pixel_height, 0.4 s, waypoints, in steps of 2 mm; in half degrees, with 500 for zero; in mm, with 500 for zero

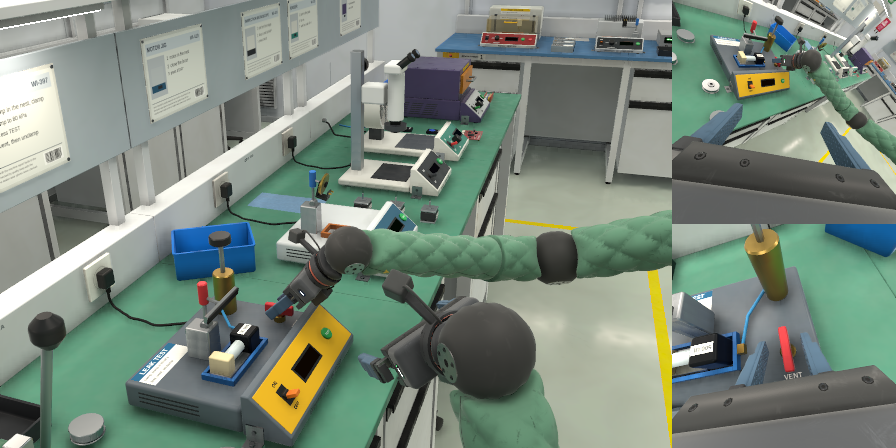R -123 695 1151, -67 70 25, 35 0 94, 46. L 81 462 693, -25 48 84, 83 -34 44, 110. Camera 1640, -1 41 91, 100 1 0

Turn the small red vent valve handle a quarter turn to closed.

R278304473500501500544 L406334589500500500500
